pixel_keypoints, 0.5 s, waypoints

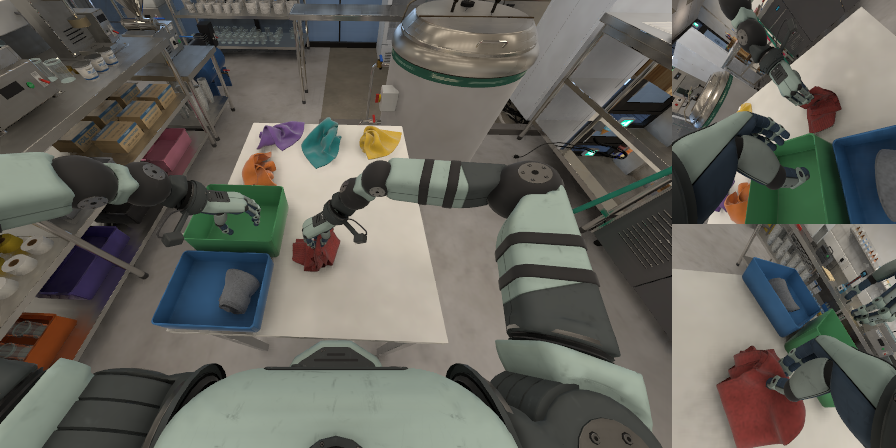R -51 56 617, 0 56 83, -99 13 -8, 3, tips 13 29 105, 17 45 105, 5 43 105, -11 41 103. L -220 5 527, -1 56 83, -87 40 -28, 46, tips 13 -10 104, 17 -69 105, 3 -68 105, -11 -69 102. Base. Head 0 56. Camera 1413, 0 -56 -83

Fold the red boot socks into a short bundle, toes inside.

R466501520474536518469537518t505537479i499480489m499488494r500498499 L385450498393509502418494496i500501500m500500500r500500500 B501500500
